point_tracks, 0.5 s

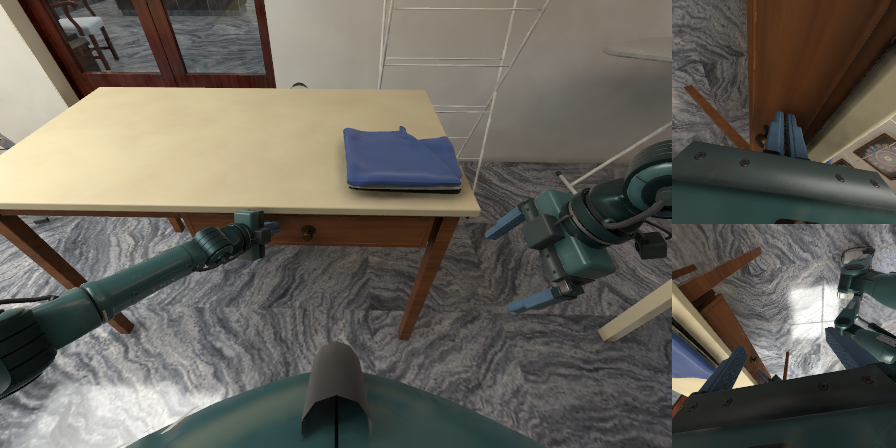R 259 66 451, -29 52 80, -1 84 -55, 110. L -158 8 766, 40 -17 90, 1 -98 -19, 4. Base. Head 0 46. Camera 638, 0 -70 -72
0: (581.2, 225.4, 0.355)
1: (493.3, 229.9, 0.487)
2: (519.8, 308.9, 0.415)
10: (242.1, 236.0, 0.657)
11: (273.5, 221.7, 0.763)
12: (273.8, 230.9, 0.768)
base: (0.000, 0.000, 0.000)
head: (0.001, 0.800)

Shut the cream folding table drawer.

0: (581.0, 225.3, 0.355)
1: (493.2, 229.9, 0.487)
2: (519.7, 308.8, 0.415)
10: (242.9, 232.3, 0.665)
11: (273.8, 218.0, 0.771)
12: (274.1, 228.3, 0.776)
head: (0.003, 0.799)
